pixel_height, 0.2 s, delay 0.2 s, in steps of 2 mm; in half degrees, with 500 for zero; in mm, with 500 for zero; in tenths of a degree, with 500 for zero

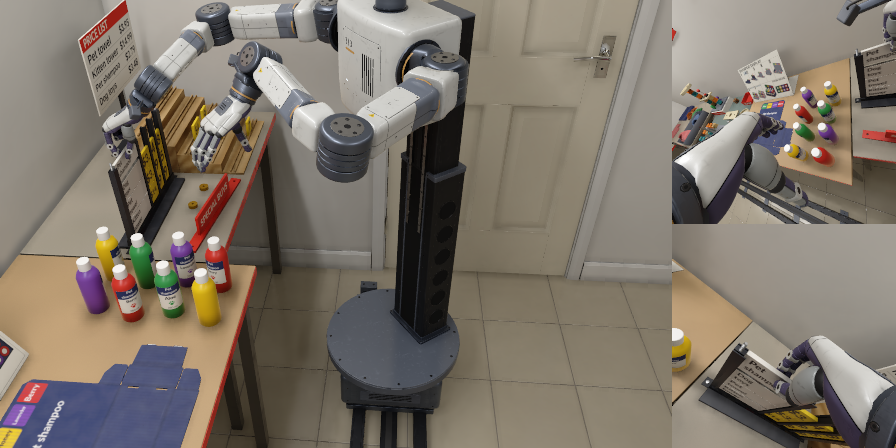R -573 824 1388, -5 100 0, -100 -5 5, 2, tips 15 37 124, 23 55 125, 7 54 125, -10 40 60, -20 38 55. L -266 707 1180, 0 100 0, 86 0 52, 96, tips 15 12 123, 21 -106 124, 4 -106 125, -13 -107 122, -28 -104 102. Base. Camera 1855, -1 61 79, 100 2 0

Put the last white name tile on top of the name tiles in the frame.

R123156511500500500498t503522491i499490496m499490495r500500500l501500500 L222154574 B500500500
